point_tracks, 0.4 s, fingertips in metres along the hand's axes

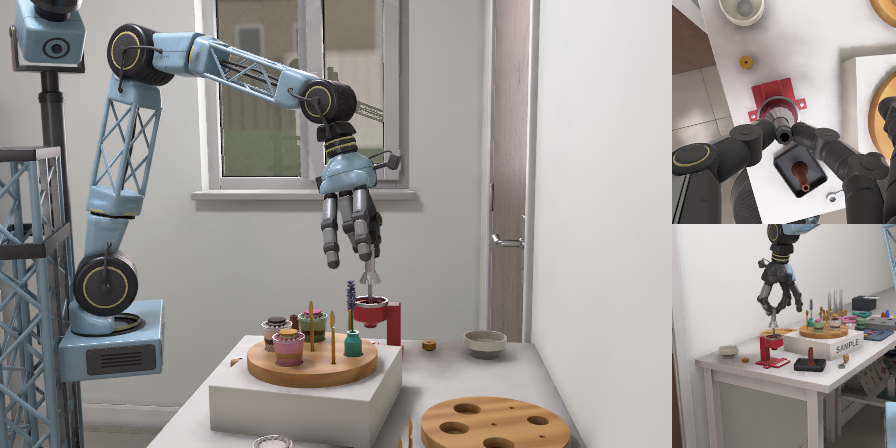R 59 43 1241, 26 96 -2, -41 9 -91, 11, tips 0 -19 175, 30 95 176, 0 15 176, -30 96 176. Camera 417, -1 -99 -14
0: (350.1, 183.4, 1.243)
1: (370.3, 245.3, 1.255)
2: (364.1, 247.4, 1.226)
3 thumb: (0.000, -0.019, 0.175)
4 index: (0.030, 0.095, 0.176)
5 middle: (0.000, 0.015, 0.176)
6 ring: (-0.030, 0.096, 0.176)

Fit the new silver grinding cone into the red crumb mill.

0: (349.9, 208.0, 1.249)
1: (368.9, 269.9, 1.256)
2: (365.0, 271.6, 1.238)
3 thumb: (0.000, -0.009, 0.171)
4 index: (0.030, 0.096, 0.176)
5 middle: (0.000, 0.000, 0.170)
6 ring: (-0.030, 0.095, 0.176)
